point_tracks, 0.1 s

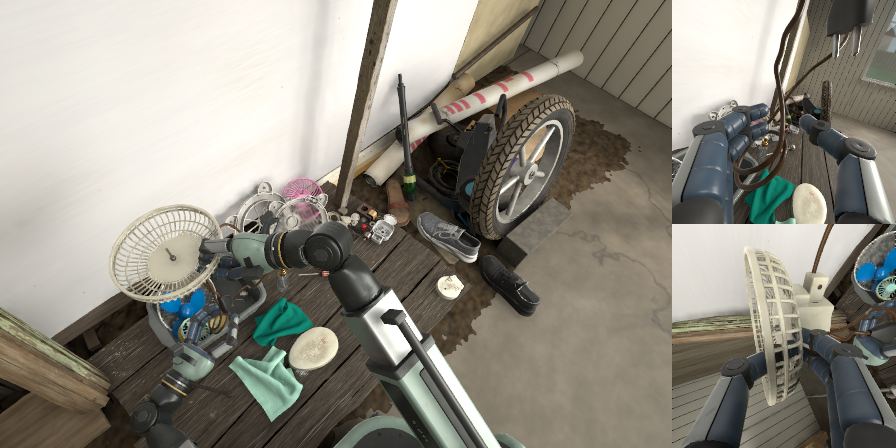R -233 61 732, -91 11 40, 39 56 73, 0, tips 0 7 138, 12 18 149, -12 18 149. L -250 206 948, 48 -75 45, 87 32 -39, 34, tips 0 26 145, 12 -25 147, -12 -25 147. Camera 1340, 8 -56 -82
0: (258.8, 251.9, 0.685)
1: (197.2, 255.0, 0.725)
2: (204.3, 260.7, 0.740)
3: (0.000, 0.007, 0.138)
4: (0.012, 0.018, 0.149)
5: (-0.012, 0.018, 0.149)
10: (190.0, 362.7, 0.894)
11: (233.0, 319.3, 0.937)
12: (214.8, 309.7, 0.958)
13: (0.000, 0.026, 0.145)
14: (0.012, -0.025, 0.147)
15: (-0.012, -0.025, 0.147)

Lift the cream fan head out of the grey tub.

0: (259.4, 251.9, 0.684)
1: (197.3, 254.6, 0.724)
2: (204.4, 260.3, 0.738)
3: (0.000, 0.028, 0.121)
4: (0.012, -0.015, 0.133)
5: (-0.012, -0.016, 0.132)
10: (189.5, 363.2, 0.893)
11: (232.6, 319.8, 0.937)
12: (214.3, 310.2, 0.957)
14: (0.012, -0.025, 0.146)
